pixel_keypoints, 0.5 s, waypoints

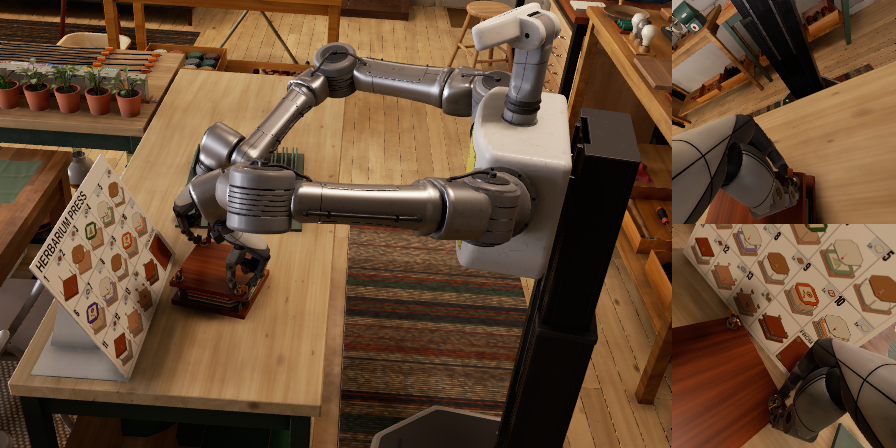R -305 26 1775, 20 78 59, -95 30 -7, 8, tips 16 36 134, 16 71 137, 7 47 80, -11 43 71. L -201 128 1635, -30 83 47, -90 -8 -42, 6, tips 16 -34 134, 17 -66 136, 7 -47 80, -11 -43 71. Base. Camera 1107, 6 -83 -55

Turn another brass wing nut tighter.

R351447497371508498363512498t500500500i500492499m500500500r500500501 L418512497400582497409583496t500497500i500502499m500500500r500500500 B500500500
